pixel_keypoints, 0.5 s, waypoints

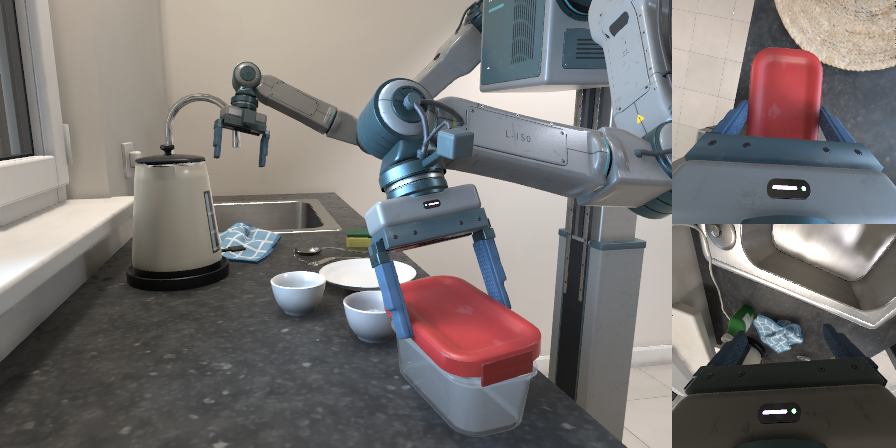R -241 -167 1262, -5 99 -13, 83 12 55, 110. L 115 88 496, 25 95 -19, -94 19 -27, 97. Camera 279, -1 -98 -20

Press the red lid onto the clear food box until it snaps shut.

R408332500379392500427407500 L590481515576668521667631513
